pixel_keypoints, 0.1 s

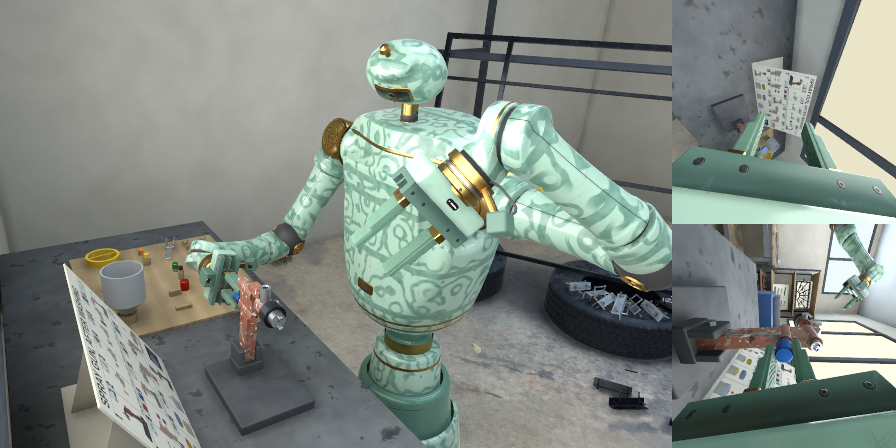R -195 147 1058, 52 33 -79, 26 -94 -22, 22. L 51 34 651, -74 64 22, -65 -59 -47, 52. Base. Camera 708, 4 -93 -37

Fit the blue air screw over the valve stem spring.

R382571498402614495404601500 L616446499 B500500500
